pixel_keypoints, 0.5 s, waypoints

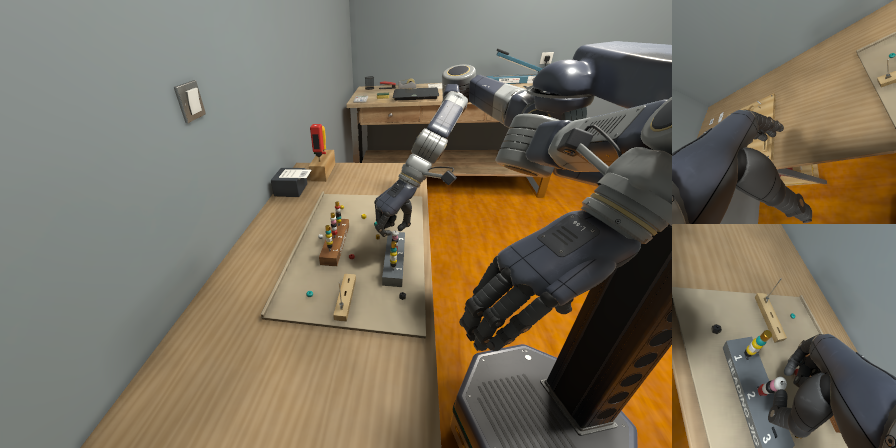R 153 25 855, 8 83 55, -88 32 -35, 11, tips 18 29 107, 18 65 108, 6 43 74, -10 41 66, -21 39 59. L 213 106 381, 8 83 55, 98 -15 8, 96, tips 15 12 123, 21 -106 124, 4 -106 125, -13 -107 122, -28 -104 102. Base. Camera 1402, -8 -83 -55

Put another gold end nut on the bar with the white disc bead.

R540457644544508630538510637t500501500i499499500m500501500r500499500l500500501 L706508500724620500632646500 B500500500
